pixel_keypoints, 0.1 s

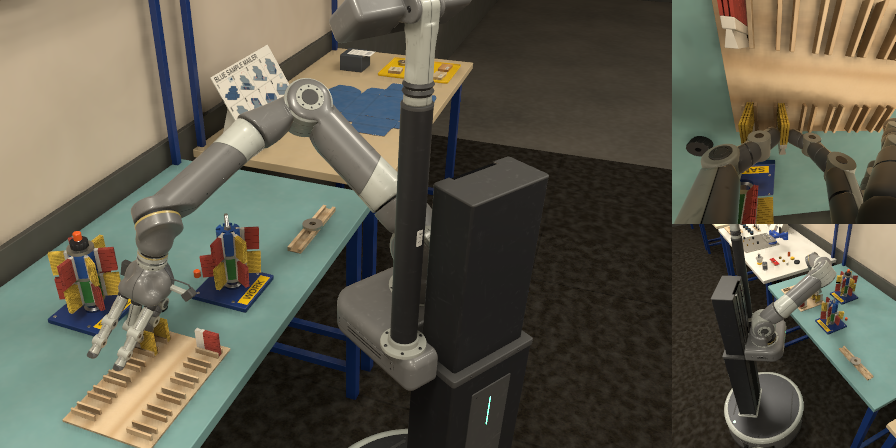R -410 227 1419, -24 85 47, -35 38 -86, 7, tips 0 -17 175, 30 124 157, 0 13 178, -30 124 158. Base. Camera 986, -1 -86 -51

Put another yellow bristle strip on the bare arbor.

R313588500310653498305660502t500520491i500493506m500471485r500492507
